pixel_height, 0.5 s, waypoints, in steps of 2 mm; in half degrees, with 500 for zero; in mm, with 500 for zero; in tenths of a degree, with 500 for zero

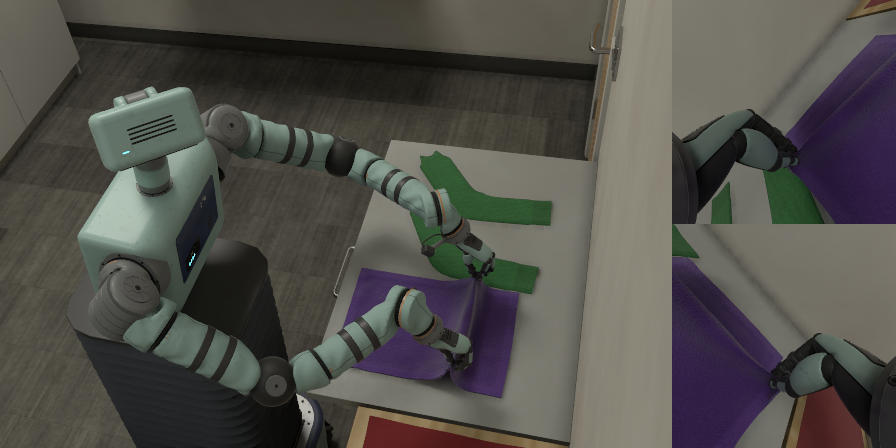R 104 1469 973, 1 100 -1, 96 -1 -27, 0, tips 14 32 105, 18 43 106, 4 41 105. L 174 1468 1200, 0 100 0, -95 0 32, 0, tips 12 -31 105, 18 -43 106, 5 -43 106. Base. Camera 2320, -7 73 68, 100 10 0

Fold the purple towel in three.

R441351439500500501500t503532482i497477488m500489493 L461263440500498500500t504464480i498523488m499512493 B500500500
